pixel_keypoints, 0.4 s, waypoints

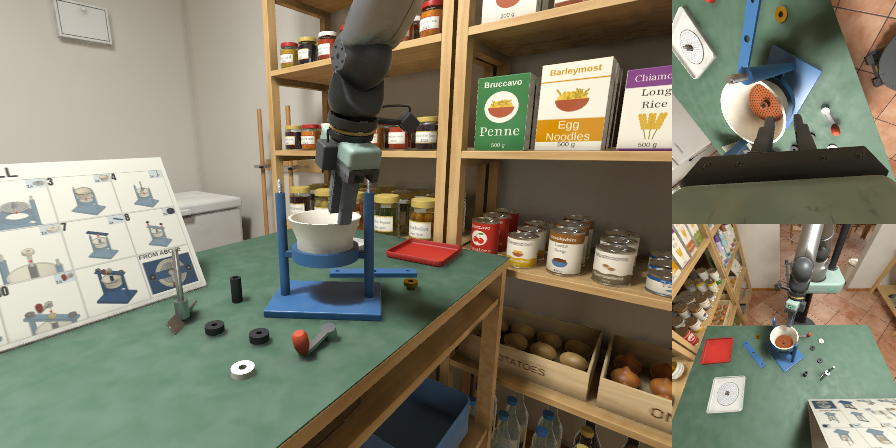R 7 -20 569, -12 85 51, 38 51 -77, 27. Base. Camera 292, -2 -97 -22

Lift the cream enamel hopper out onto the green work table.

R511401530 B500500500
